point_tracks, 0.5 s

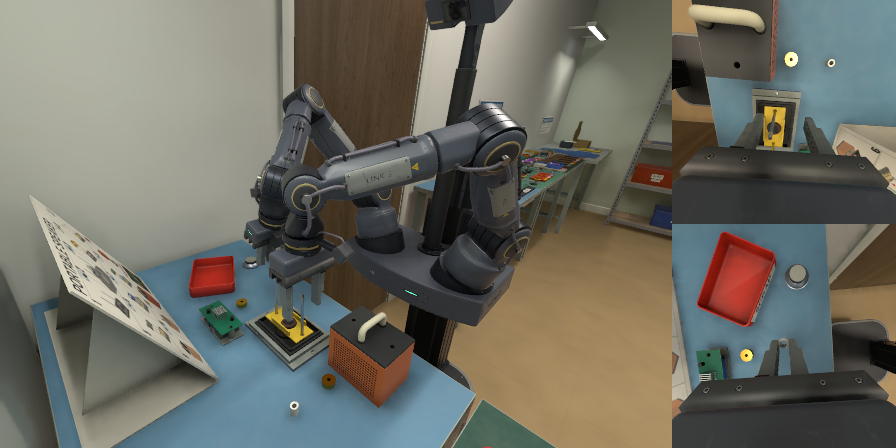R -181 86 795, -28 76 58, 70 -25 67, 14. L -62 151 583, -5 92 40, -71 25 -66, 58. Base. Camera 499, 6 -92 -40
0: (271.3, 220.7, 0.724)
1: (257.9, 259.1, 0.783)
2: (269.3, 254.8, 0.806)
10: (302.1, 246.9, 0.535)
11: (284.5, 313.2, 0.557)
12: (317.0, 295.7, 0.608)
base: (0.000, 0.000, 0.000)

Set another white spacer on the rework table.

0: (272.2, 247.5, 0.753)
1: (259.6, 282.4, 0.812)
2: (269.7, 278.0, 0.833)
10: (291.4, 242.8, 0.590)
11: (275.6, 303.3, 0.612)
12: (306.1, 288.1, 0.663)
